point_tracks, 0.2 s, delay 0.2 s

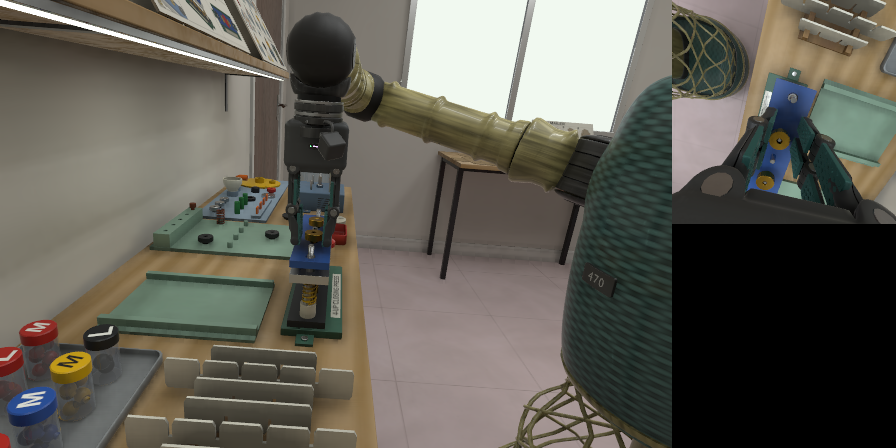R -33 6 570, -7 95 31, -100 -7 -2, 30. Base. Camera 315, 7 -95 -30
0: (316.0, 140.9, 0.533)
1: (329.0, 228.1, 0.571)
2: (293.8, 225.8, 0.570)
base: (0.000, 0.000, 0.000)

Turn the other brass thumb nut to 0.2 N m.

0: (324.6, 141.0, 0.541)
1: (335.1, 227.2, 0.578)
2: (301.8, 224.6, 0.577)
